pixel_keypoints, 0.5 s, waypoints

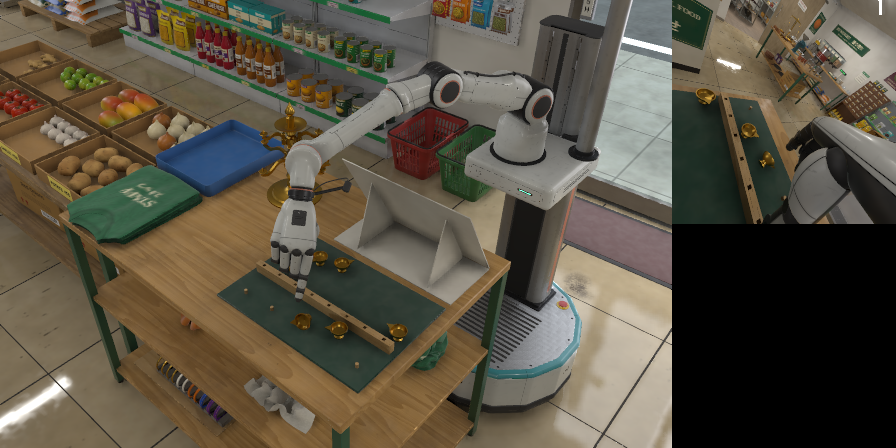R -86 129 1650, -9 81 58, -5 57 -82, 92, tips 21 -11 176, 21 143 178, 9 62 106, -14 57 94, -30 56 85. Base. Camera 2041, -1 -79 -61

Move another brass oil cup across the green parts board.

R467524491475569480458593504t500528501i500476500m500500500r500500500l501499500 B500500500
